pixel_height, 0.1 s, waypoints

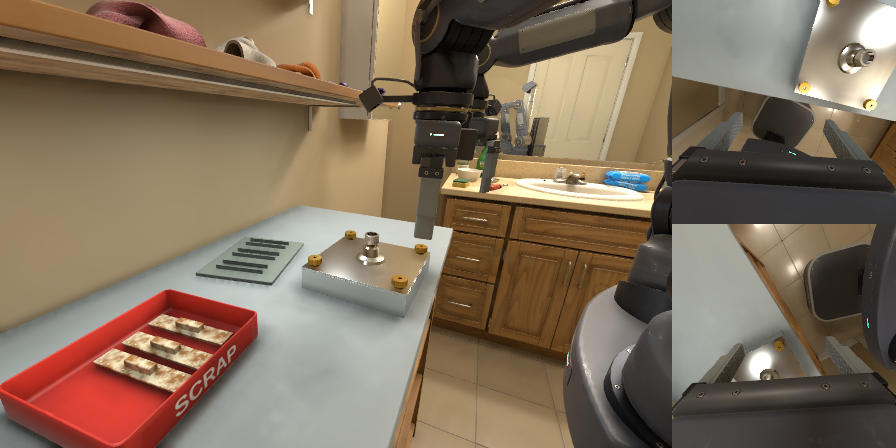R 246 109 626, 0 100 0, 63 0 -77, 110. L 125 117 405, -1 100 1, 30 -1 95, 110. Base. Camera 301, 1 31 95, 100 -3 0

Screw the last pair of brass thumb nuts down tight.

R455180192500499500500 L439211191500499499500 B500500500
